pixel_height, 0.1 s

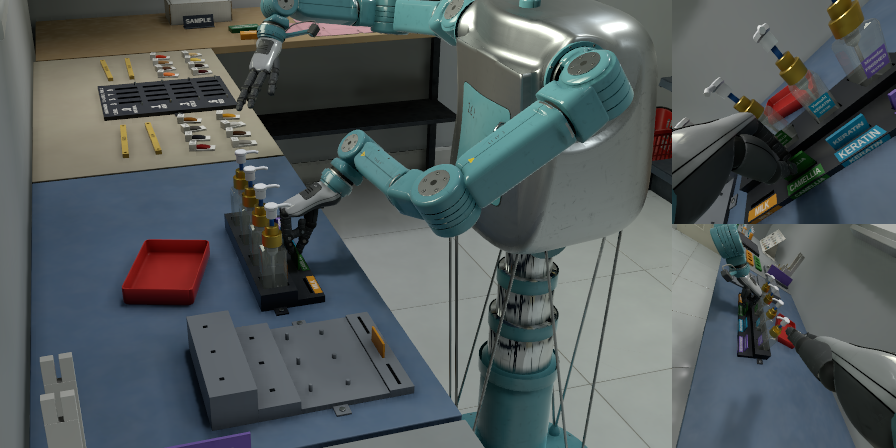R -155 622 1920, 0 100 -1, -39 -1 -92, 30, tips 56 104 75, 26 143 97, 4 153 102. L -79 790 1541, -12 99 -6, 91 14 39, 0, tips 15 -41 124, 17 -54 126, 7 -45 62. Base. Camera 839, 0 43 90, 100 0 0

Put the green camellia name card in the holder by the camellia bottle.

R266101217t501500500m500500500 L295249043t502487496i502514495m500500500
